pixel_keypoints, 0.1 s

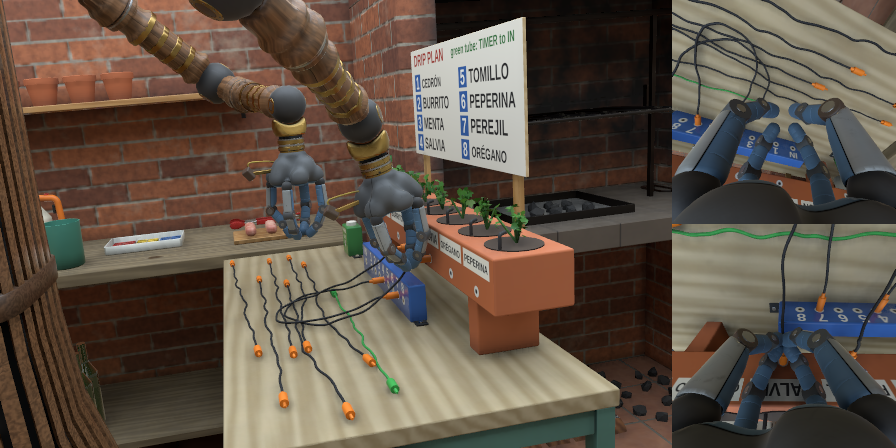R 139 69 1155, 34 91 24, 51 -39 77, 1, tips 0 -13 178, 10 -3 176, 3 8 176, -9 -3 177. L -82 14 1375, 9 98 20, -96 3 26, 26, tips 0 23 179, 23 0 179, 0 -22 179, -23 0 179. Base. Camera 434, -9 -98 -20

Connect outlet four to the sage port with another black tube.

R551467499570555501573549497t500518488i477503484m497478484r524503483 L458432501454510499473509502t500500500i501500500m499499501r500499500 B500500500
